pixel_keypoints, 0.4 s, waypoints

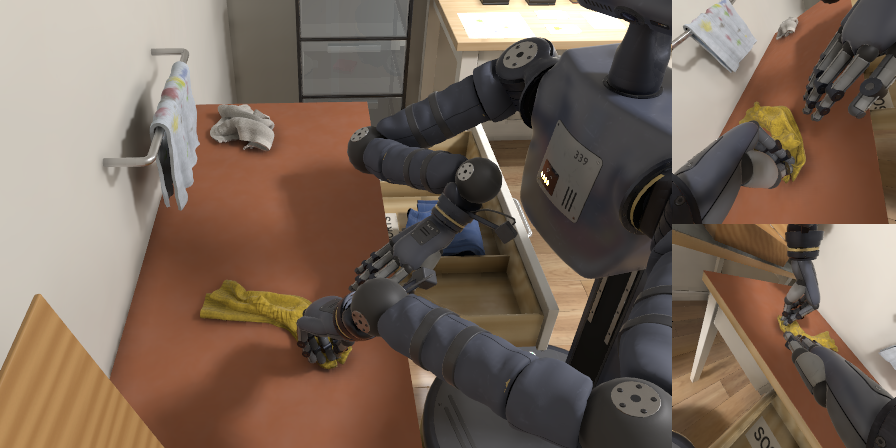R 129 118 1084, -6 79 61, -88 24 -40, 29, tips 55 104 74, 27 144 97, 4 153 102, -18 145 97, -40 123 85. L -1 194 987, -1 77 64, 63 50 -59, 0, tips 14 -44 124, 22 -52 126, 5 -44 124, -12 -47 122, -28 -49 109. Base. Camera 1550, 0 -77 -63

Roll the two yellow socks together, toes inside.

R585520500585596499563608501t500500500i500500500m500500500r500499501l500500500 L483570512498670492489661495t507463476i496526487m500508495r500500500l500500500 B500500500
